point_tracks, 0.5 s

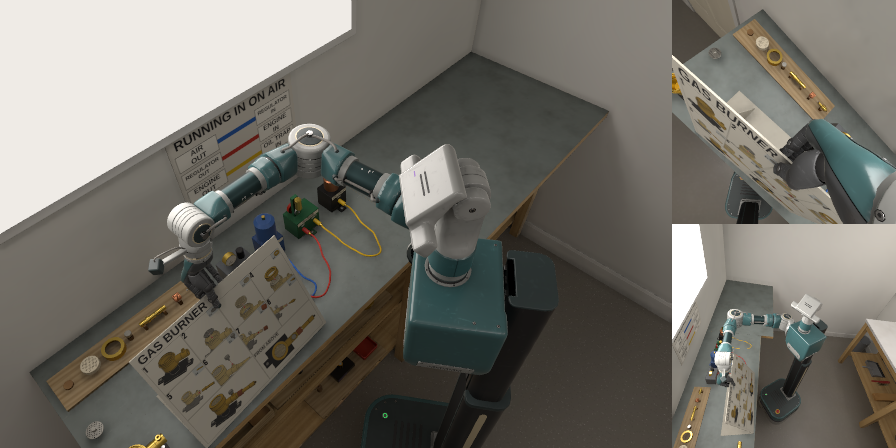R -275 178 1145, 48 81 34, -68 9 73, 0, tips 16 40 124, 22 52 126, 4 50 124, -12 48 120, -27 48 108. Base. Camera 1227, -3 -64 -77
0: (182.4, 260.0, 1.105)
1: (215.3, 301.9, 1.138)
2: (210.8, 301.7, 1.153)
3: (0.016, 0.040, 0.124)
4: (0.022, 0.052, 0.126)
5: (0.004, 0.050, 0.124)
6: (-0.012, 0.048, 0.120)
7: (-0.027, 0.048, 0.108)
base: (0.000, 0.000, 0.000)

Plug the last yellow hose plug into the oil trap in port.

0: (187.9, 256.1, 1.112)
1: (220.6, 297.8, 1.145)
2: (216.2, 297.7, 1.160)
3: (0.017, 0.080, 0.100)
4: (0.018, 0.025, 0.112)
5: (0.004, 0.044, 0.121)
6: (-0.012, 0.046, 0.120)
7: (-0.028, 0.049, 0.109)
